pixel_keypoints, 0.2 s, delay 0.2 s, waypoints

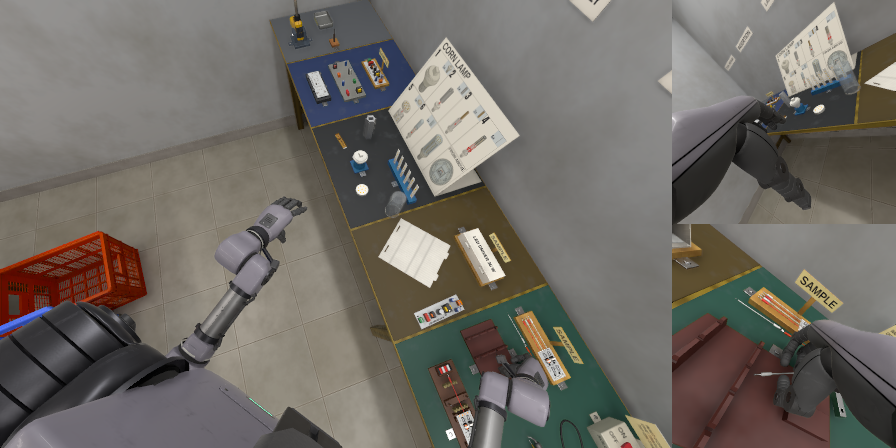R 526 427 778, -2 34 94, 95 -28 12, 4, tips 15 33 108, 22 60 109, 5 43 74, -11 40 66, -27 37 59. L -134 -1 778, 18 7 98, -49 87 3, 96, tips 15 12 123, 26 -105 124, 5 -106 125, -16 -106 122, -40 -102 103. Base. Camera 885, 0 -36 -93

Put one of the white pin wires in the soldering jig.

R699718502668708502672706501t500506501i499494500m500500499r500500499l500500500 L440493500t500500500i500500500m500500500 B500500500
